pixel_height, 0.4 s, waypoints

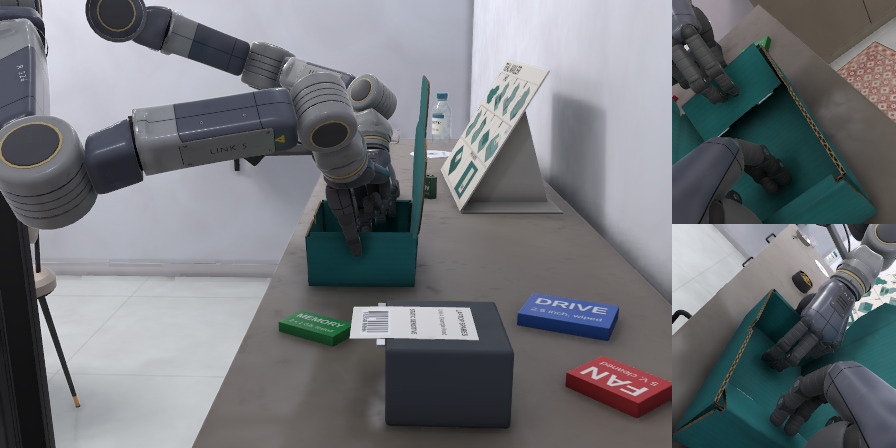R 26 277 946, 19 98 11, 15 -14 98, 26, tips 15 27 123, 24 68 125, 6 69 125, -10 40 63, -21 39 57. L 38 324 1129, 1 100 1, 7 -1 100, 67, tips 15 -6 125, 23 -87 125, 6 -88 125, -10 -40 66, -21 -39 59. Base. Camera 342, 0 26 97, 100 1 0

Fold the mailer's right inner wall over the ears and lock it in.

R356240063494494500483t501504500i500496500m500497499r500500500l500500499 L361239010503500501503t500500500i500500500m499496502r500500499l499500500 B500500500
